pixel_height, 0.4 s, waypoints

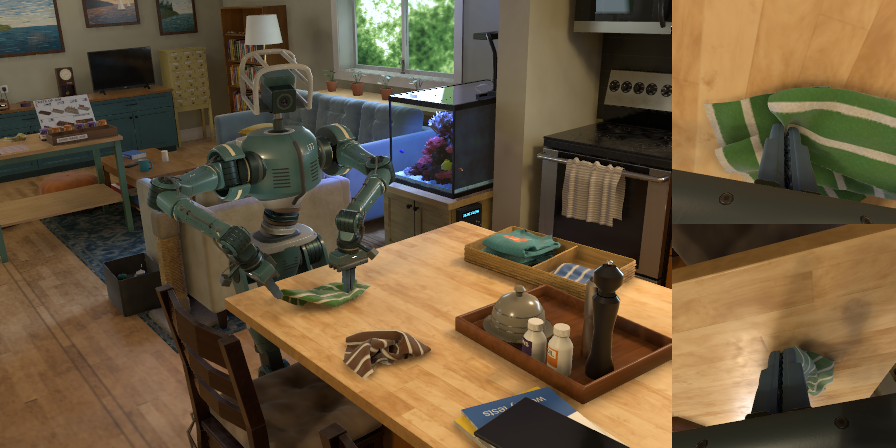R -196 771 1639, 41 86 30, -60 1 80, 2. L -3 828 1777, -5 100 3, -78 -1 -63, 3. Base. Camera 843, -2 33 94, 100 5 0

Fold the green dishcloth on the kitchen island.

R279287085500500500498 L349280035504486503502 B500500500
